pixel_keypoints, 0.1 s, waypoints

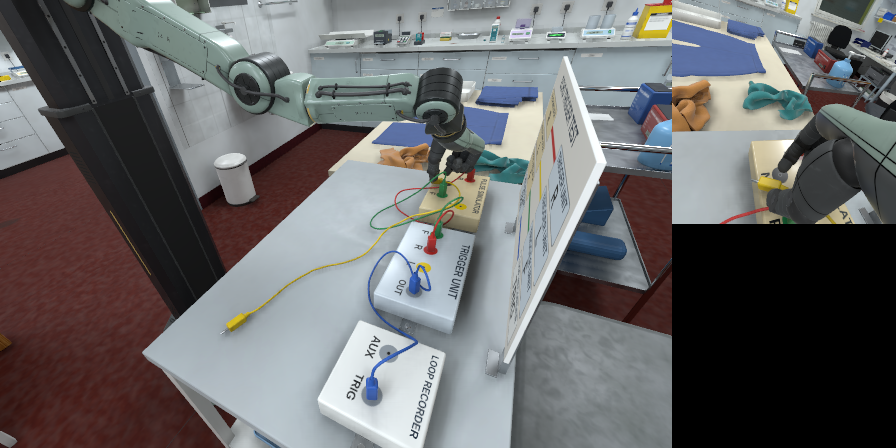R 256 -125 730, -5 62 79, 88 -35 33, 12, tips 19 34 148, 21 78 150, 8 53 90, -14 49 79. Base. Camera 433, -8 -80 -59

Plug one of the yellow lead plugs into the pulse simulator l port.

R620366515596432511609424514t500500500i500500500m500500499r500500500 B501500500
